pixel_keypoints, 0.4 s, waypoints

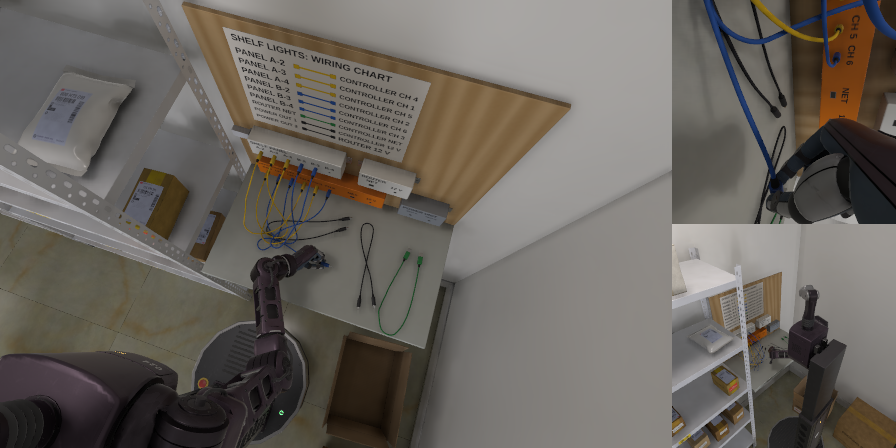R -45 122 1084, 68 45 58, 35 -89 28, 0, tips 10 32 105, 13 52 106, 6 37 57, -8 35 51, -18 34 46. Base. Camera 1977, 1 -33 -94

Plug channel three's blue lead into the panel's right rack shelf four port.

R448527436482549443483534448t501508498i501493498m500500499r500500499l500500499
